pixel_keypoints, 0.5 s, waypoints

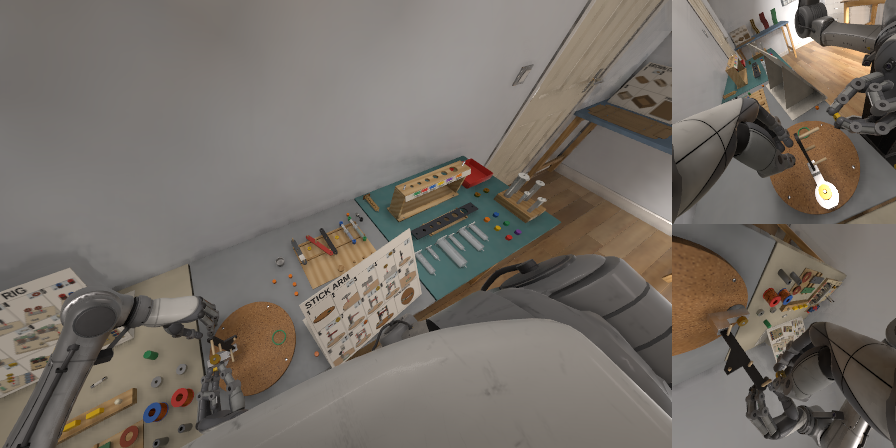R -283 352 534, -47 -69 55, -80 60 7, 7, tips 17 38 134, 26 61 135, 7 61 135, -11 46 60. L -346 282 585, 10 75 66, -88 37 -30, 10, tips 16 -37 134, 25 -63 135, 7 -64 135, -11 -65 131. Base. Head -24 52. Camera 851, 0 -62 -79

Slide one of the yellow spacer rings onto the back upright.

R390791528383702524377709523t498513496i498493497m500493496r500499501 L342624501361665499376653503t500500500i500500500m500500500r500500500 B500500500
